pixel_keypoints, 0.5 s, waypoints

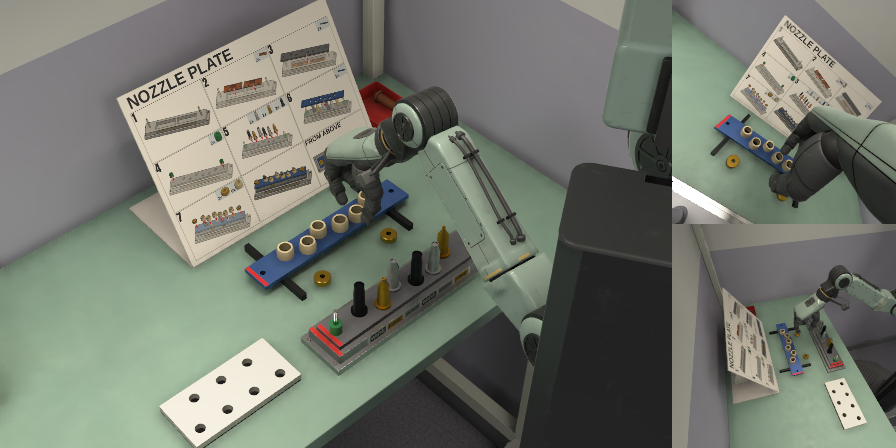R 28 -30 1602, 2 72 69, -66 -51 55, 21, tips 19 28 148, 20 84 150, 8 52 89, -13 49 79. Base. Camera 1235, -2 -71 -70

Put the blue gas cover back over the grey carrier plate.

R492358531501453531486437529t500500500i500500500m500500500r500500499 B500500500
